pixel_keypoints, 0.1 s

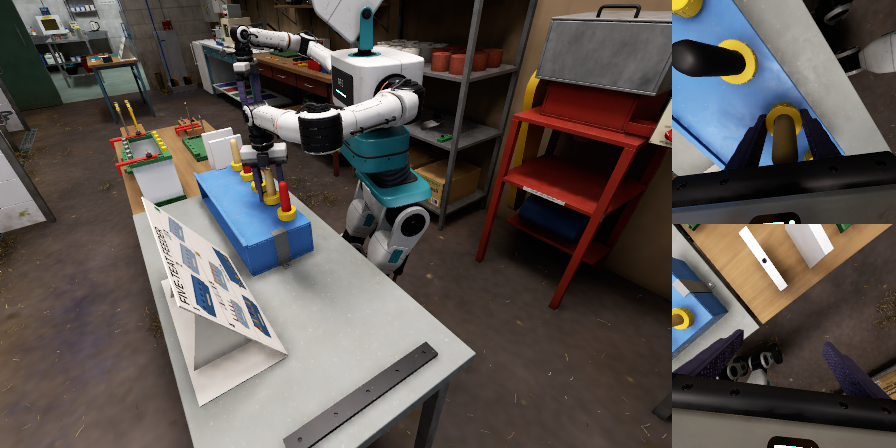R -352 -508 1394, 4 82 57, 21 -57 80, 128. L -202 -87 1040, 5 82 57, 100 -8 3, 53. Base. Camera 643, -4 -82 -57

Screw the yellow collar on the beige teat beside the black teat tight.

R411275500 L429405500444460488427455511 B500500500
